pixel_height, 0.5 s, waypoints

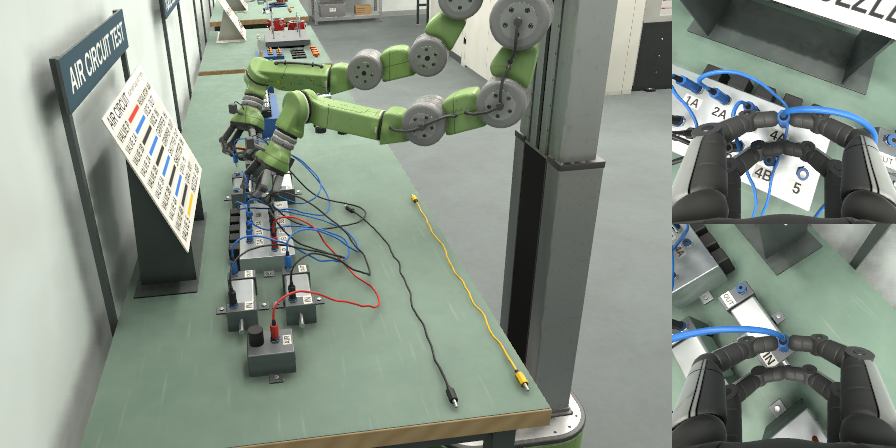R -297 622 1709, -26 82 -51, -89 0 46, 7, tips 19 -12 130, 18 11 131, -18 5 130, -18 -5 130. L -227 629 1443, -51 82 -27, -46 0 89, 7, tips 19 11 130, 18 -13 131, -18 -6 131, -18 4 132. Base. Camera 709, -2 44 90, 100 4 0

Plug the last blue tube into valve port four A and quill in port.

R238167063500500500493t500508495i500486492m500488493r500512493 L252208057500500500493t500491495i500515492m500517490r500483488 B500500500
